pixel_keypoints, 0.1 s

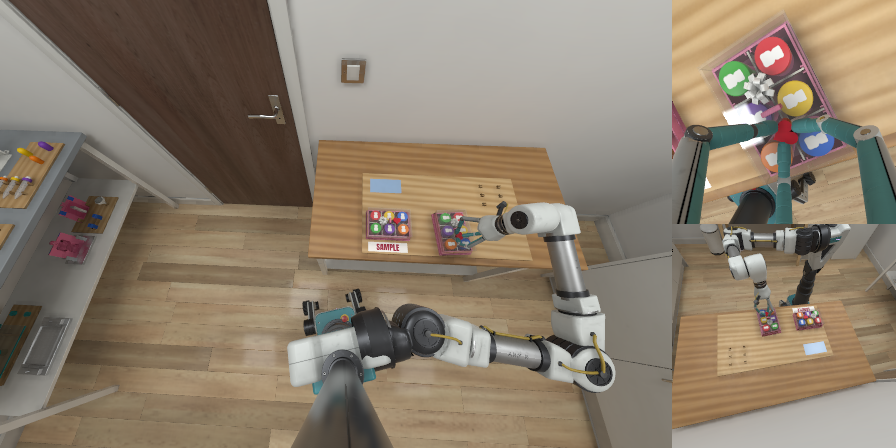R 476 44 861, -9 20 98, 54 84 -12, 17, tips 0 -14 199, 14 8 198, -13 8 199. Base. Camera 898, -1 -36 -93

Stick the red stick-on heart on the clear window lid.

R645508500620512499624520501t500500500i501501501m499501501 B500500500
